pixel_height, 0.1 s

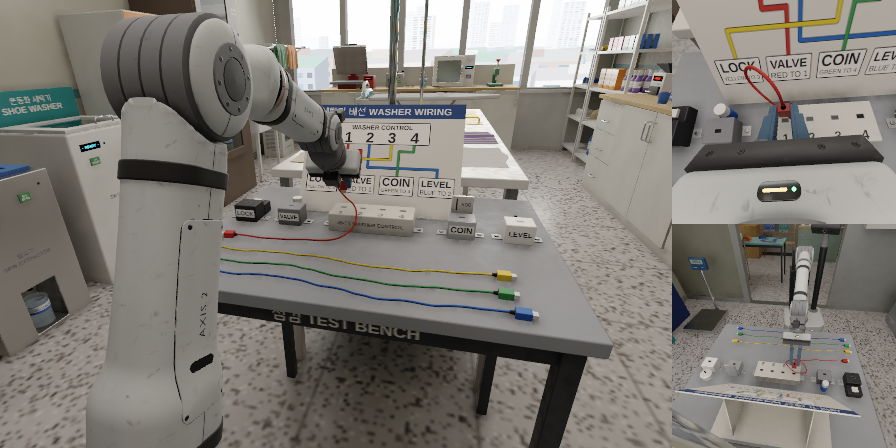R 9 261 845, 19 66 73, 97 -1 -24, 17. Camera 373, -1 40 92, 100 3 0

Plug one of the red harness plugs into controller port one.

R342185104502502501483
